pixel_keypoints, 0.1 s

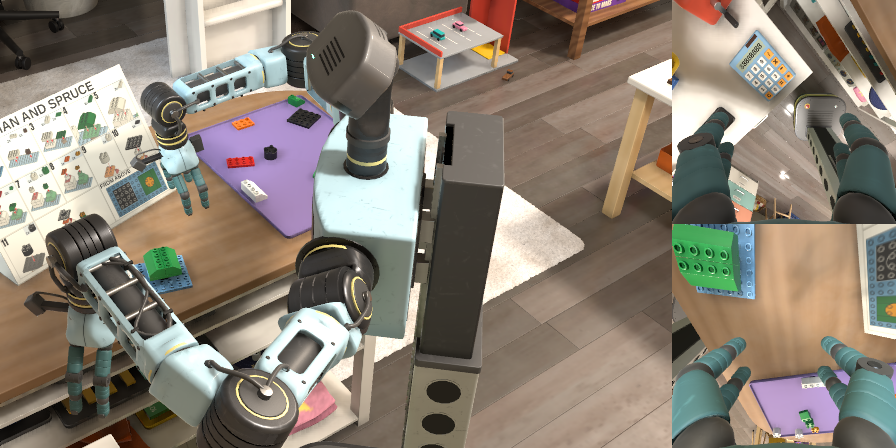R -300 -64 1826, 9 72 69, -47 -58 67, 78, tips 18 -47 131, 19 47 131, -19 47 131, -19 -47 131. L -317 199 1237, -3 77 63, 13 -62 77, 112, tips 19 66 131, 19 -66 131, -19 -66 131, -19 66 131. Base. Camera 1231, 3 -78 -63

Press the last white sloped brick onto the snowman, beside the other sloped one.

R373356530393445527372406528t500500500i500500500m500500500r500500500 L259621500286663500254770500 B500500500
